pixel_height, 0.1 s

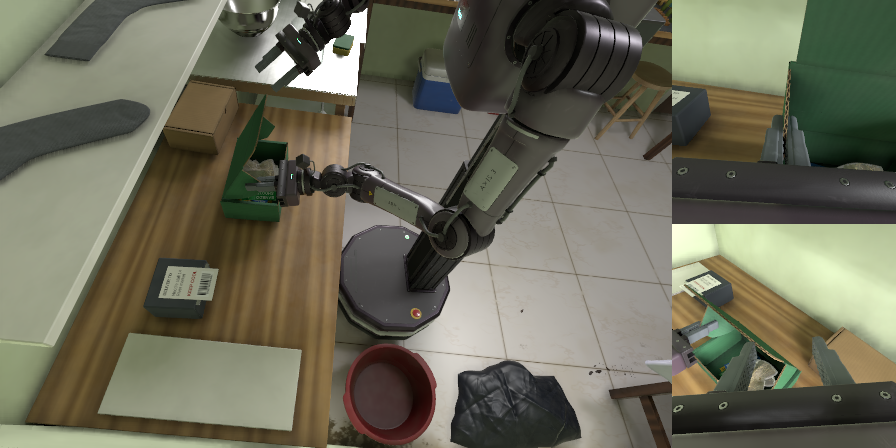R -114 528 744, -73 48 -49, -63 -20 75, 59. L -146 681 527, -99 16 -1, -1 -3 100, 2. Base. Camera 824, 8 85 53, 100 -10 0

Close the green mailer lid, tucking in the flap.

R257075314506483497500 L250184141500500499498 B500500500
